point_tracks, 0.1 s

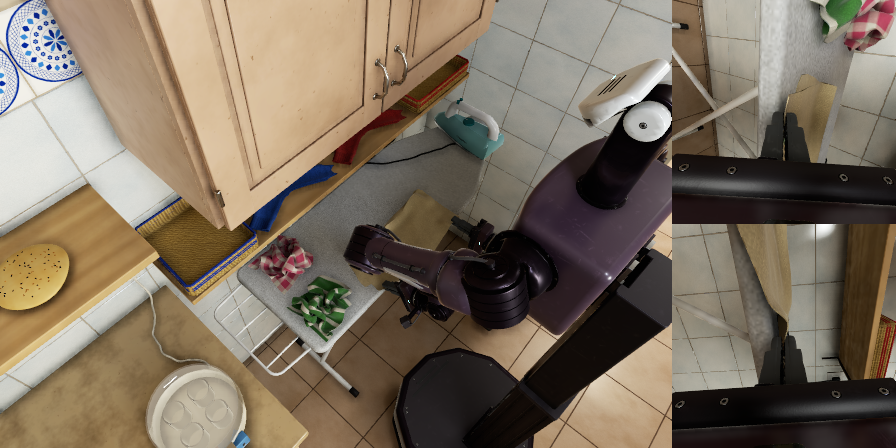R 390 -9 1538, -73 -53 43, -4 -60 -80, 2. L 153 185 1399, -61 -14 78, -41 -79 -46, 2. Base. Camera 2140, -2 -58 -81
0: (486.3, 240.1, 1.486)
1: (453.7, 222.3, 1.546)
2: (454.8, 218.2, 1.529)
10: (416.5, 295.8, 1.305)
11: (385.1, 282.4, 1.393)
12: (387.8, 287.8, 1.404)
base: (0.000, 0.000, 0.000)

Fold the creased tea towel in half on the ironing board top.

0: (486.3, 239.6, 1.484)
1: (453.6, 222.0, 1.545)
2: (454.5, 218.3, 1.529)
10: (416.5, 295.6, 1.304)
11: (385.3, 282.6, 1.393)
12: (387.8, 287.5, 1.403)
